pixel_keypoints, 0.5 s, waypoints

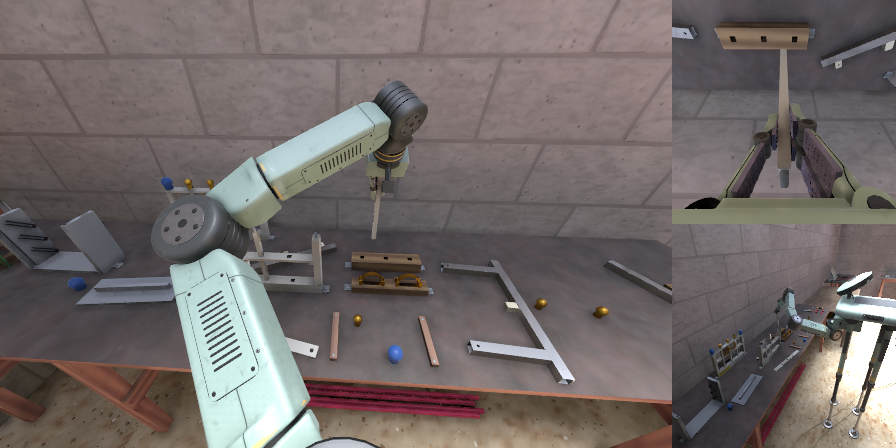R 114 -93 600, 4 39 92, -100 -3 5, 11. Base. Head 4 35. Camera 558, 0 -82 -57

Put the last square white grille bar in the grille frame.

R467389404478439423470439422 B500500500
